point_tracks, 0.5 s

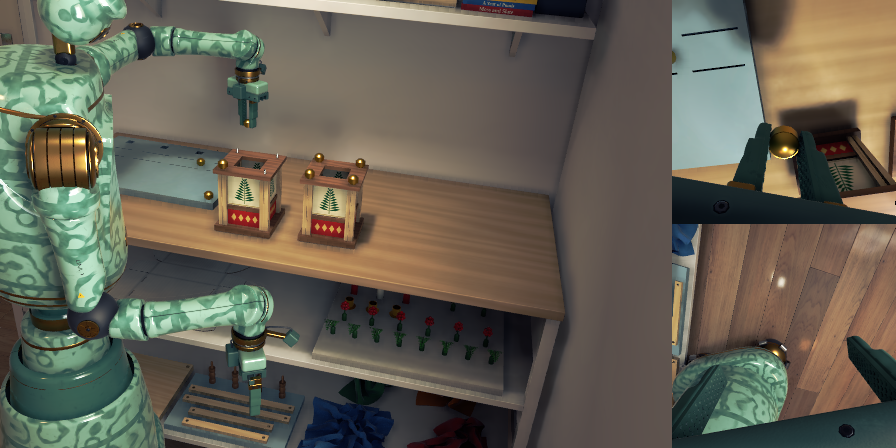R -179 340 1358, -6 88 47, 29 46 -84, 110. L -248 -287 1859, -5 88 47, 82 30 -48, 25. Base. Camera 1625, 6 -88 -47
0: (248.2, 341.4, 1.302)
1: (242.6, 367.6, 1.413)
2: (254.3, 410.1, 1.304)
10: (246.5, 79.0, 1.802)
11: (253.1, 122.8, 1.848)
12: (241.1, 119.2, 1.869)
base: (0.000, 0.000, 0.000)

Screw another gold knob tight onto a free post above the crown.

0: (248.2, 341.5, 1.302)
1: (242.6, 367.6, 1.413)
2: (254.3, 410.2, 1.304)
10: (263.9, 85.6, 1.728)
11: (270.1, 130.0, 1.781)
12: (257.2, 128.3, 1.787)
base: (0.000, 0.000, -0.001)
